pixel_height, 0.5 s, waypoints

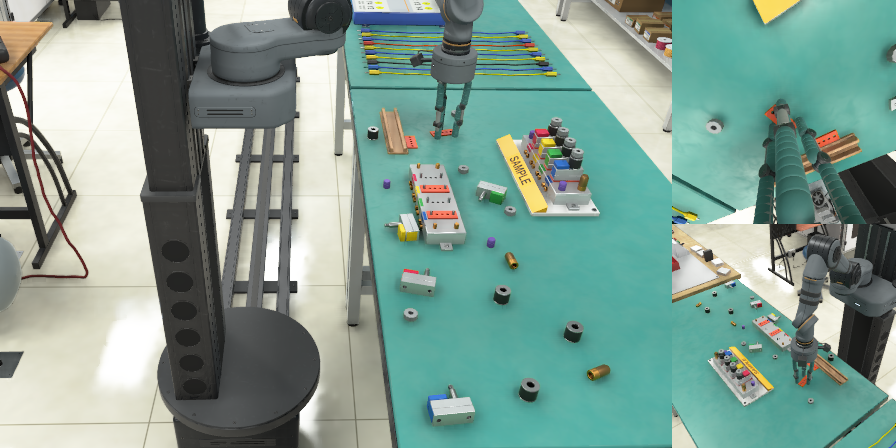R 282 745 1440, 0 100 0, 28 0 -96, 36. Base. Camera 759, 2 58 81, 100 -3 0

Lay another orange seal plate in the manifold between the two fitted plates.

R444126056500500499495 B500500500
